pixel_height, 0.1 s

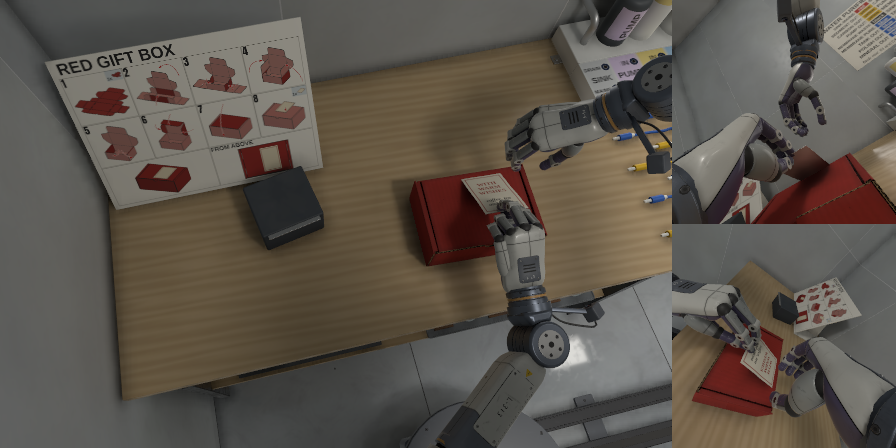R 334 752 411, -8 100 1, -100 -8 0, 34, tips 15 22 125, 21 71 125, 4 71 125, -12 72 122, -28 74 109. L 291 780 336, -16 43 89, 7 91 -42, 0, tips 15 -40 124, 24 -51 125, 6 -51 125, -10 -42 56, -22 -41 51. Base. Camera 921, 0 93 37, 100 0 0

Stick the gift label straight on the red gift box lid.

R531162169500500500499t500500499m500500500l500500500 L506210140500500500500t502486495i498508497m499507496r500500500l501501501 B500500500
